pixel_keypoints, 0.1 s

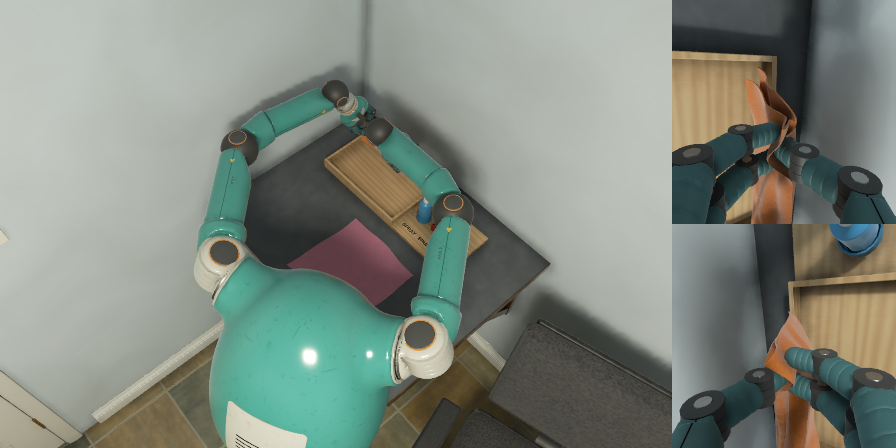R 205 -183 1783, 41 20 89, -66 74 14, 0, tips 0 -3 144, 12 9 144, -12 8 146. L 95 -293 1857, 41 20 89, 65 -75 -13, 0, tips 0 1 144, 12 -11 145, -12 -9 147. Base. Camera 1550, -2 -55 -83

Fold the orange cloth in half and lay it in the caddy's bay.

R562384514579395512576404512t500517490i500490495m500485493 L520330513540344512536352512t500482489i500513494m500519491 B500500500
